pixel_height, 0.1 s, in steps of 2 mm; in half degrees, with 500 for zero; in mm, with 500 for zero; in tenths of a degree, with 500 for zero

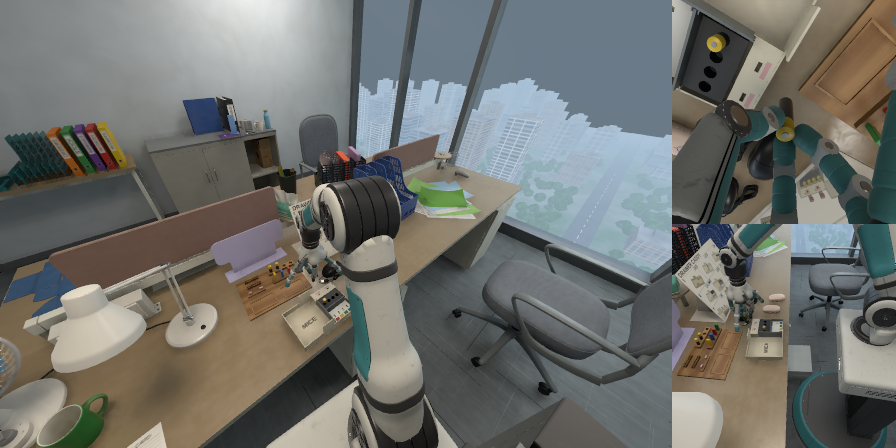R -88 671 585, -1 100 0, -29 -1 96, 11, tips 0 -13 147, 102 -33 138, 9 12 147, -7 10 147, -102 -33 138. Base. Camera 1550, 0 60 80, 100 0 0

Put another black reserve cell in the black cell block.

R321280437499498499489t500505497i501500500m498497498r503495497l500500500 B500500500
